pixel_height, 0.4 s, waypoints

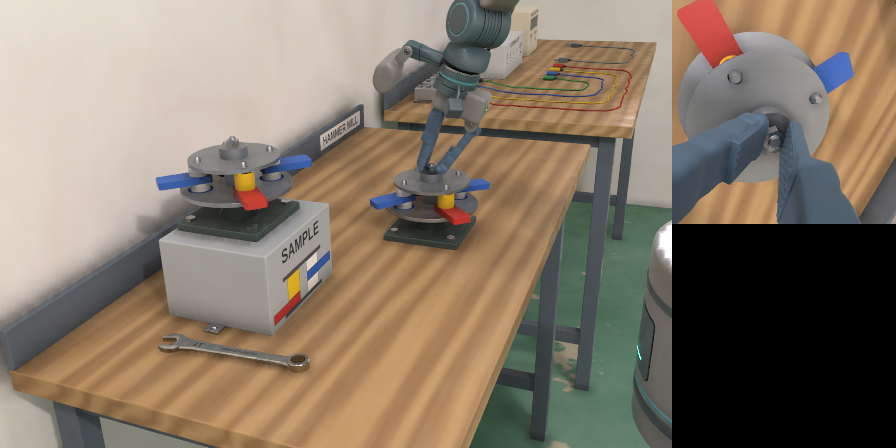R 138 405 1210, -29 95 13, -87 -32 36, 15. Camera 530, -2 39 92, 100 4 0

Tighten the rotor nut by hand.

R426163123500558501495
